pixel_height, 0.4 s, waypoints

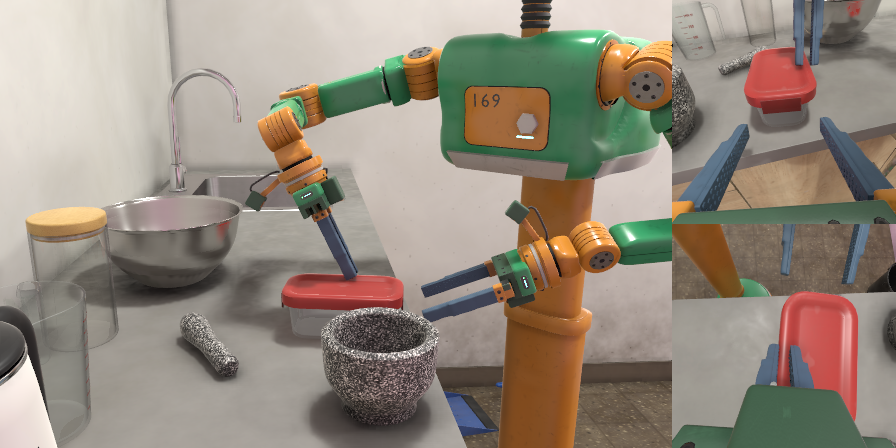R 18 299 847, 43 89 -13, -12 -9 -99, 11. L 132 328 791, -92 38 11, 12 0 99, 80. Camera 378, 0 26 97, 100 1 0

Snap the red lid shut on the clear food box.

R348268079500500500515 L430300050
